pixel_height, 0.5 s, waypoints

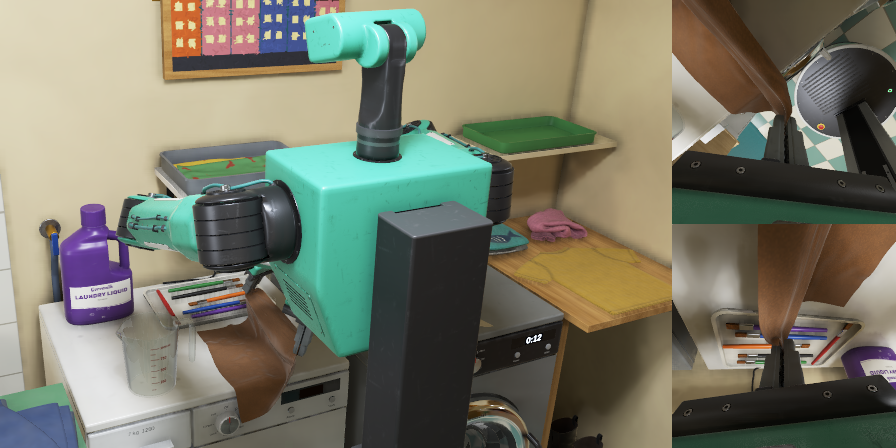R -168 886 1749, -40 86 32, -65 -2 -76, 2. L -33 895 1489, -23 97 -2, 91 20 -37, 2. Base. Camera 991, 2 38 93, 100 -5 0

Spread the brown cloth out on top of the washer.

R259294076492497496503 L310356069502500501499 B500500500
